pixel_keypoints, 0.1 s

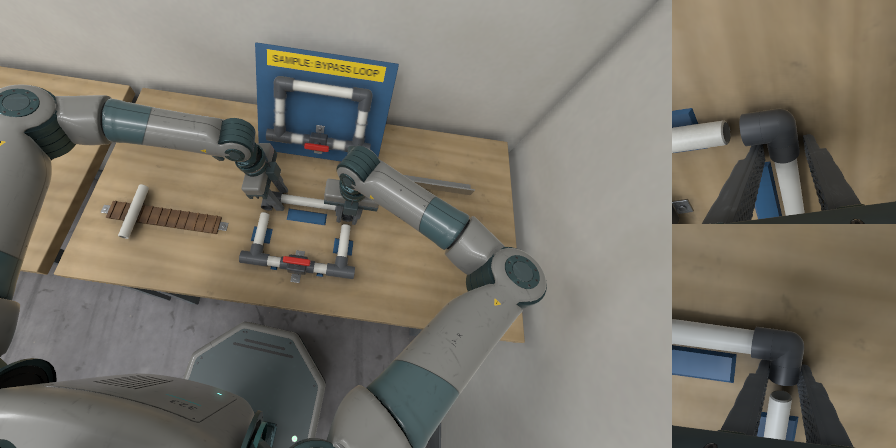R 31 -16 874, -6 37 93, 99 14 0, 32. L -154 -73 883, 20 39 90, 13 -92 37, 46. Base. Camera 819, 6 -37 -93

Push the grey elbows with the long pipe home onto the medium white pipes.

R514461500503488500517492500 L427426500446454492443466508 B500500500
